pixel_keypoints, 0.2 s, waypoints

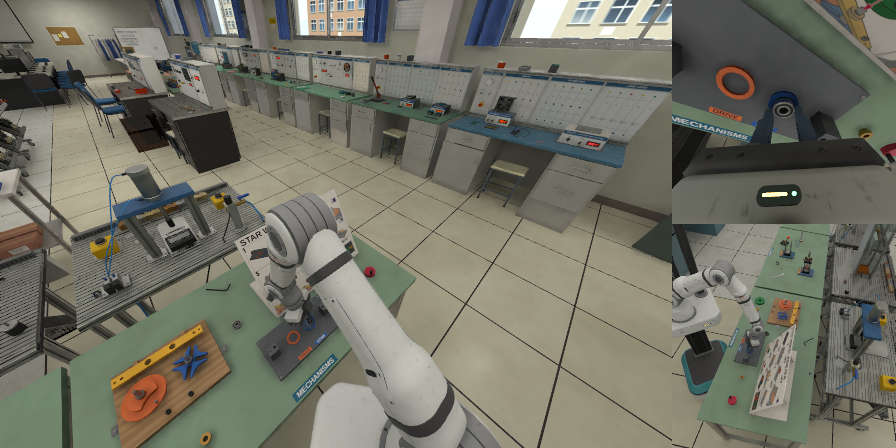R -98 351 812, 30 76 58, 18 -64 75, 30. Base. Camera 835, 0 -76 -65

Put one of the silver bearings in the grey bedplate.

R459617509472649523473641495 B500500500
